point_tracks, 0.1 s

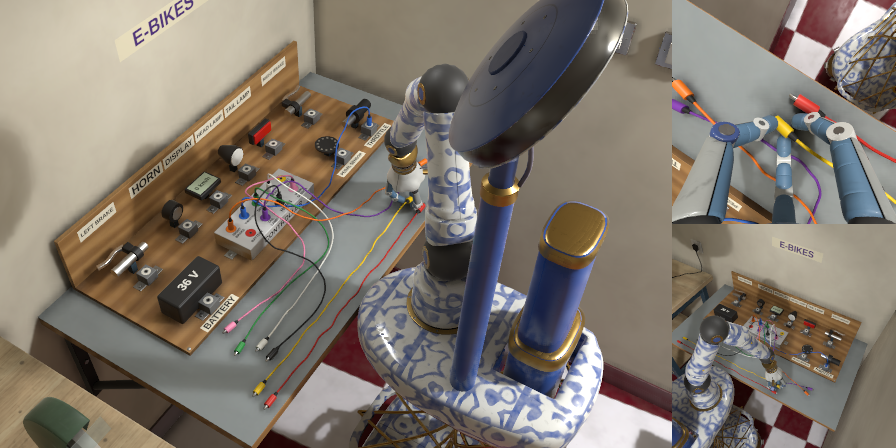R 186 -65 1959, 16 50 85, -52 78 -36, 20, tips 0 -17 146, 16 9 147, -16 9 147. Base. Camera 1387, -1 -69 -72
0: (404.3, 171.1, 1.857)
1: (412.1, 191.3, 1.966)
2: (404.4, 203.3, 1.952)
3: (0.000, -0.017, 0.146)
4: (0.016, 0.009, 0.147)
5: (-0.016, 0.009, 0.147)
base: (0.000, 0.000, 0.000)

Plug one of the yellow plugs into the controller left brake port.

0: (404.7, 171.4, 1.859)
1: (412.5, 191.5, 1.968)
2: (404.5, 204.0, 1.953)
3: (0.000, -0.020, 0.147)
4: (0.017, 0.009, 0.147)
